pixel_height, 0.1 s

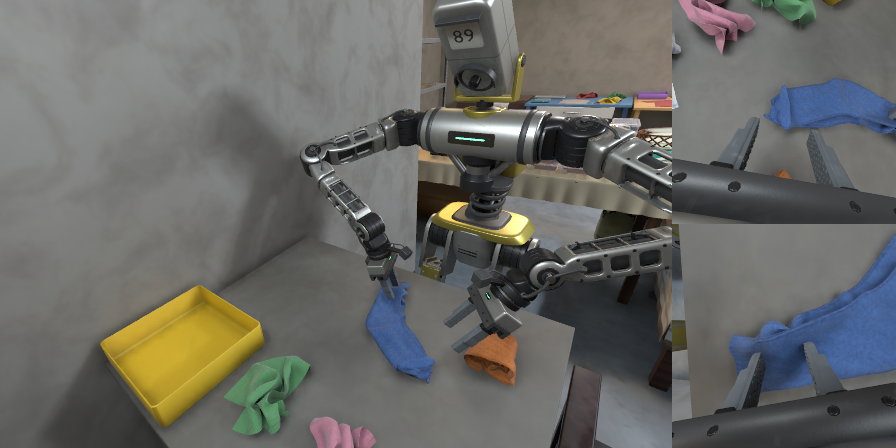R 112 606 752, 26 96 -4, -41 7 -91, 46. L 200 523 492, -67 74 4, 5 0 100, 56. Base. Camera 637, -4 45 89, 100 8 0

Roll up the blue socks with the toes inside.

R392289025500500500500 B500500500
